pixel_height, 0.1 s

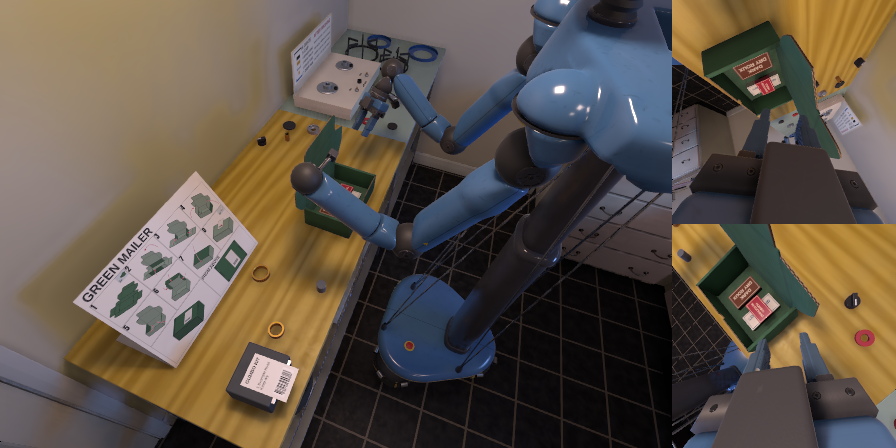R 114 794 1063, -43 82 -38, -57 8 82, 44. L -36 756 749, 8 74 67, -64 -47 60, 39. Base. Camera 1003, 2 79 62, 100 -3 0

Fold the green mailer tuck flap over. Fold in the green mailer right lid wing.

R354123222502480511500 L311174270508489478500 B500500500
